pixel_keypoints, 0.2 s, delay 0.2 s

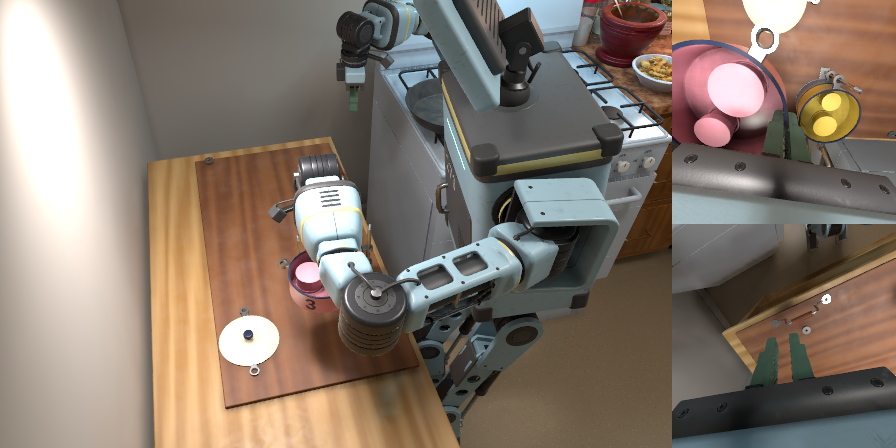R 46 -318 1546, -1 73 69, 3 69 -73, 15. L -32 59 1200, 0 72 69, -7 -69 72, 4. Base. Camera 1097, 0 -72 -69

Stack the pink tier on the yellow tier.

R517259500 L487466503490528499485535504 B500500500
